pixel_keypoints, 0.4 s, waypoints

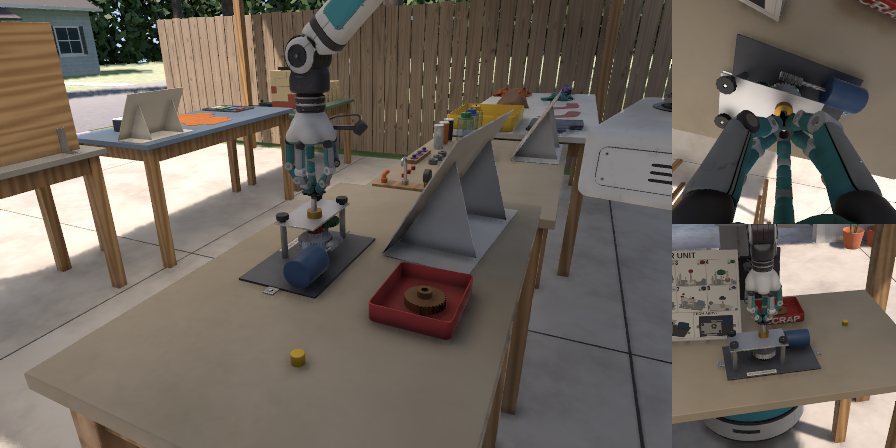R -47 -83 950, 2 93 37, -89 19 -42, 17, tips 0 -16 146, 16 -5 146, 10 13 146, -10 13 146, -16 -5 146. Camera 438, -3 -93 -37

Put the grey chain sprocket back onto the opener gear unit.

R474357502482442499472444505t500512494i483502490m488486490r511487490l518506490
